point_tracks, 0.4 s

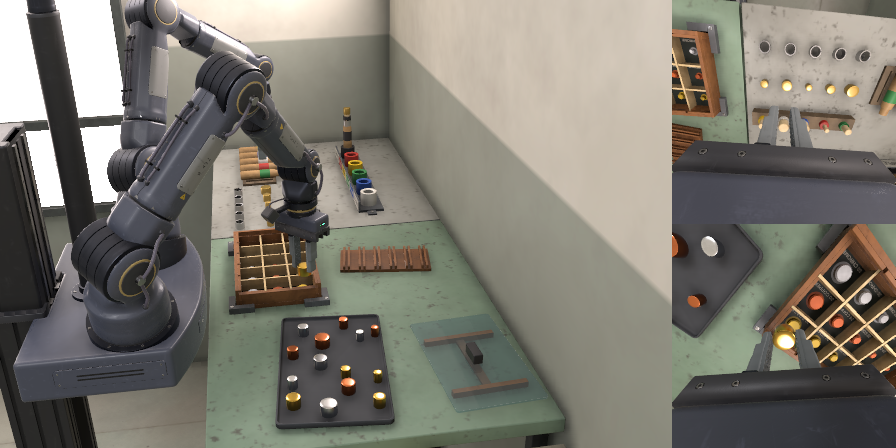R -68 83 1584, 3 91 42, -80 -24 56, 29. L -191 -183 1928, 3 90 43, -13 -42 90, 14. Base. Camera 840, -3 -90 -43
0: (300.1, 210.8, 1.533)
1: (311.9, 265.4, 1.570)
2: (294.0, 259.3, 1.597)
10: (257.7, 107.2, 1.876)
11: (260.7, 150.0, 1.943)
12: (261.3, 154.5, 1.913)
base: (0.000, 0.000, 0.000)

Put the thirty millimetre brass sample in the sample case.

0: (297.7, 213.1, 1.553)
1: (304.0, 265.1, 1.599)
2: (296.9, 262.6, 1.610)
10: (257.8, 107.2, 1.876)
11: (260.8, 150.0, 1.943)
12: (261.4, 154.5, 1.912)
